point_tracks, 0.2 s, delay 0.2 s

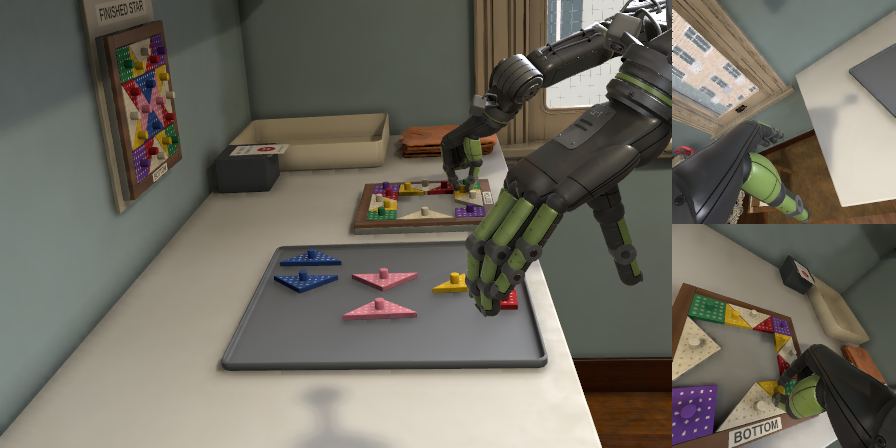R 233 -73 1442, 8 94 33, -76 -16 63, 2, tips 15 34 125, 16 59 126, 7 44 66, -10 42 58, -21 41 53. L 168 42 599, 8 94 33, 99 -11 8, 96, tips 15 12 123, 21 -106 124, 4 -106 125, -13 -107 122, -28 -104 102. Base. Camera 1223, -8 -94 -33
0: (460.2, 119.1, 1.402)
1: (467.0, 184.0, 1.435)
2: (456.5, 182.5, 1.449)
3: (0.015, 0.034, 0.125)
4: (0.016, 0.059, 0.126)
5: (0.007, 0.044, 0.066)
6: (-0.010, 0.042, 0.058)
7: (-0.021, 0.041, 0.053)
10: (558.0, 124.4, 0.559)
11: (628.0, 269.6, 0.604)
12: (481.3, 287.3, 0.595)
13: (0.015, 0.012, 0.123)
14: (0.021, -0.106, 0.124)
15: (0.004, -0.106, 0.125)
16: (-0.013, -0.107, 0.122)
17: (-0.028, -0.104, 0.102)
base: (0.000, 0.000, 0.000)

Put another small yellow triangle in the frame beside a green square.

0: (460.2, 119.7, 1.402)
1: (470.8, 185.3, 1.430)
2: (452.8, 182.6, 1.454)
3: (0.015, 0.023, 0.124)
4: (0.015, 0.070, 0.125)
5: (0.007, 0.045, 0.070)
6: (-0.010, 0.041, 0.063)
7: (-0.021, 0.041, 0.055)
10: (557.9, 124.3, 0.560)
11: (627.9, 269.5, 0.604)
12: (481.2, 287.1, 0.595)
